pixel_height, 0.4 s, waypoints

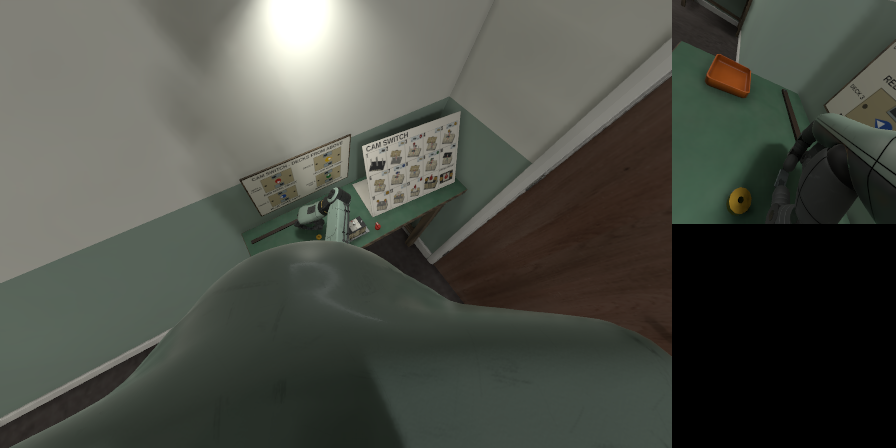R -118 946 460, -3 100 1, -100 -3 5, 12, tips 22 34 129, 23 76 131, 8 54 76, -13 51 67. Camera 965, 0 89 45, 100 0 0

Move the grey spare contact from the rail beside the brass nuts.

R308231007499458499488t500506497i501493498m500499501r500499501
